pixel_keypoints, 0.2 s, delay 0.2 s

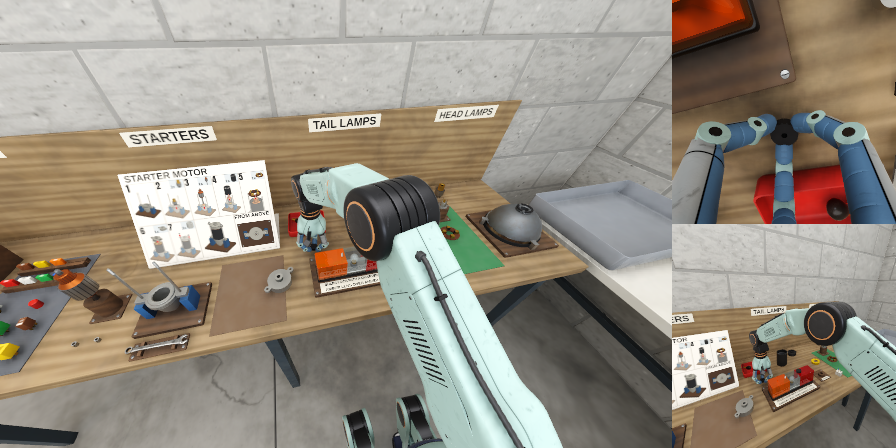R -77 79 784, 0 73 68, -84 -37 40, 19, tips 0 -17 146, 15 8 146, -16 9 146. Base. Camera 615, 0 -72 -69

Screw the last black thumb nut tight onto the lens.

R474475448479519457473515450t500515493i479490488m520488488 B500500500
